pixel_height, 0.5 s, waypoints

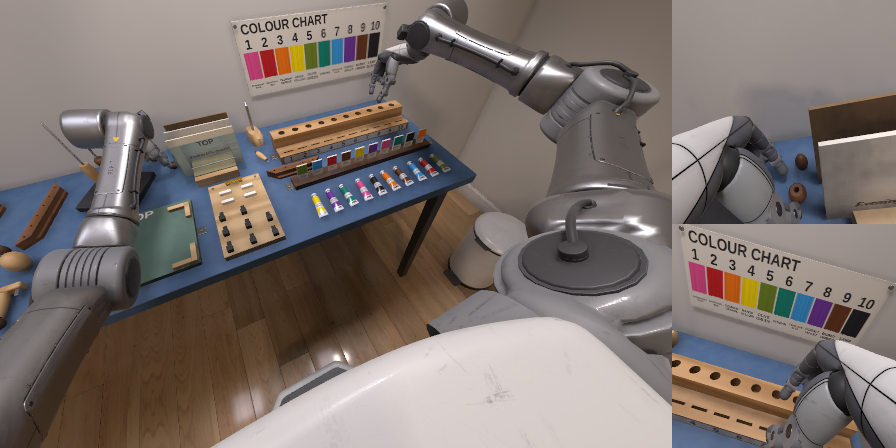R 118 343 753, -33 94 -10, -33 -1 95, 19, tips 14 26 134, 16 76 136, 6 47 80, -11 44 71. L -512 473 610, 27 93 24, 67 0 -74, 20, tips 14 -25 134, 16 -76 135, 6 -46 80, -11 -44 71. Base. Head -27 52. Camera 508, 0 79 61, 100 0 0

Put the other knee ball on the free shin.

R375092165500500500499t500500500i500500500m500500500r500500500 L171163015500500500490t500491499i501510498m500499497r500500498
